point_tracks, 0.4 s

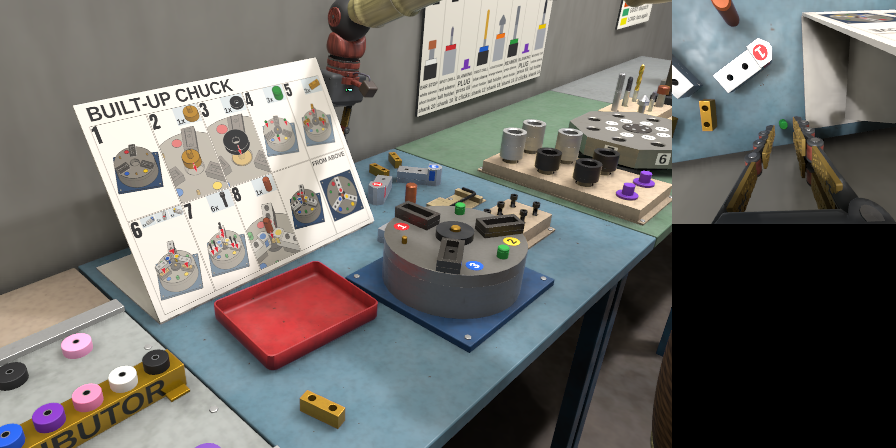R -13 -133 1196, -14 90 41, -74 18 -65, 30. Camera 507, 1 -88 -47
0: (337.0, 100.6, 1.147)
1: (337.5, 157.0, 1.212)
2: (319.5, 159.5, 1.180)

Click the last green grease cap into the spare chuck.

0: (334.5, 105.2, 1.150)
1: (334.5, 160.9, 1.216)
2: (316.6, 163.6, 1.184)
